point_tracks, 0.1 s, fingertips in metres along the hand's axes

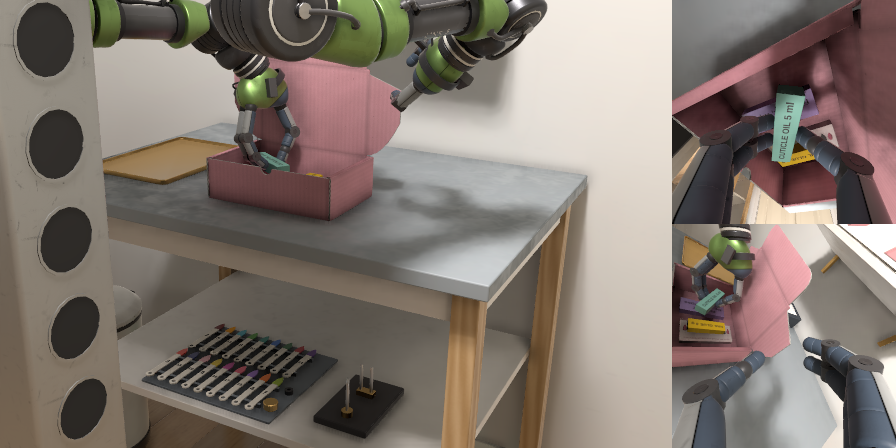R 110 -218 1190, -30 2 95, 56 -80 20, 41, tips 0 -30 145, 12 29 147, -12 29 147. L -112 -111 1337, 10 99 13, 85 -16 51, 19, tips 0 19 145, 12 -17 147, -12 -17 147. Base. Camera 1170, 2 -94 -34
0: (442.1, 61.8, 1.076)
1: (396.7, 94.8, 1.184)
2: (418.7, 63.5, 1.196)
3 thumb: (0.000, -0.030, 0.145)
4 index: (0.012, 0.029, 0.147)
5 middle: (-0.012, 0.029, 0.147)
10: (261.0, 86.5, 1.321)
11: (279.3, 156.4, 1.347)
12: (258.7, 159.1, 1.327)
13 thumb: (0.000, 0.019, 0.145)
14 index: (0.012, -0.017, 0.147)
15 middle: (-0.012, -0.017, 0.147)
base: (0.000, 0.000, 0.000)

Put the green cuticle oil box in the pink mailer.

0: (442.0, 61.8, 1.076)
1: (396.5, 94.8, 1.184)
2: (418.6, 63.4, 1.196)
10: (260.4, 100.0, 1.328)
11: (275.3, 169.7, 1.350)
12: (262.3, 171.6, 1.338)
13 thumb: (0.000, 0.012, 0.143)
14 index: (0.012, -0.010, 0.145)
15 middle: (-0.012, -0.011, 0.145)
